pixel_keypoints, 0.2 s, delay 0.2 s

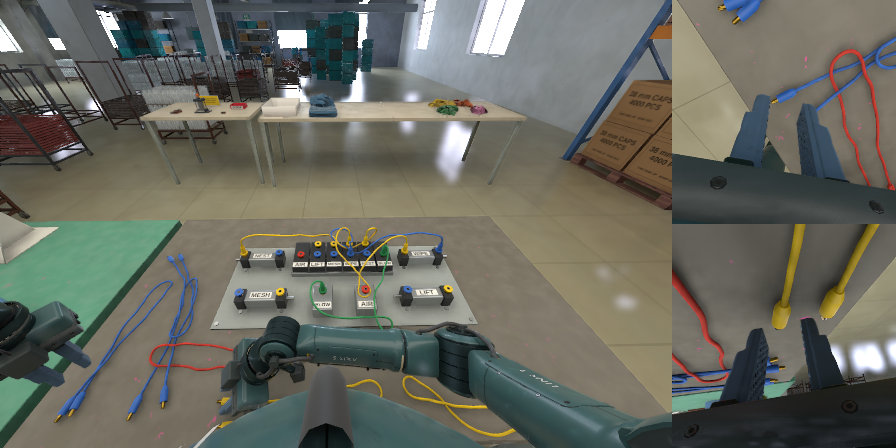R -219 349 451, -60 72 33, 31 60 -74, 29. L -457 248 383, 0 78 63, 62 -49 61, 24. Base. Head -2 39. Camera 586, 0 -78 -63

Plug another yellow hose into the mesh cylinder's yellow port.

R430716533396741514395782515 L170666500 E500500
